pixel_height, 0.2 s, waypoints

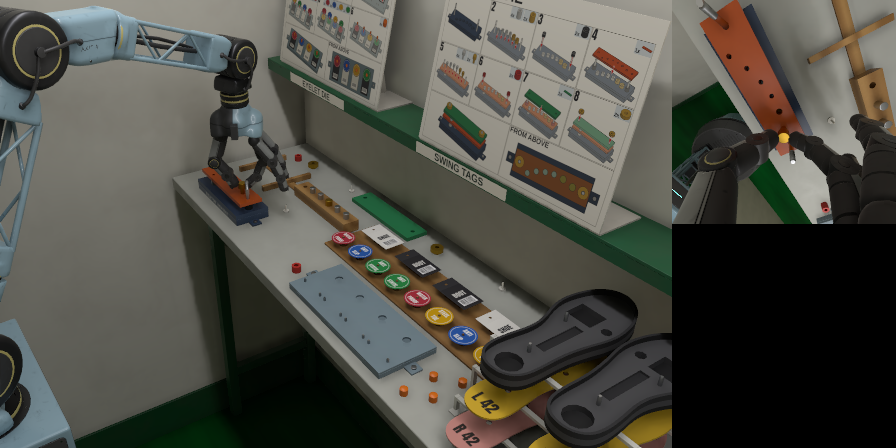R -217 694 1384, 0 100 0, 100 0 4, 12, tips 0 -19 176, 30 94 176, 0 16 178, -30 94 176. Base. Camera 783, 0 51 86, 100 1 0

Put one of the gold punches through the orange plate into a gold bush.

R241178087500500500488t500505498i500500500m500492497r500500501 B500500500
